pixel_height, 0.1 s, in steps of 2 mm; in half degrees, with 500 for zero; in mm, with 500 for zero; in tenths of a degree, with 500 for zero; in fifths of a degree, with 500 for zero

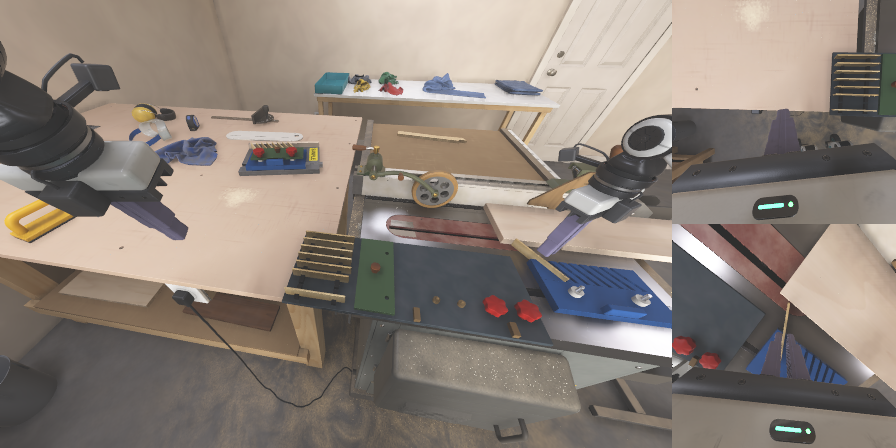R 488 397 331, 0 100 0, 93 0 36, 9. L -260 262 256, 0 95 31, 100 0 0, 0. Base. Head 0 44. Camera 1375, 0 69 72, 100 0 0

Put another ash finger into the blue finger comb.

R550244496500499500506 L175230557500500500501 B500500500 E500500
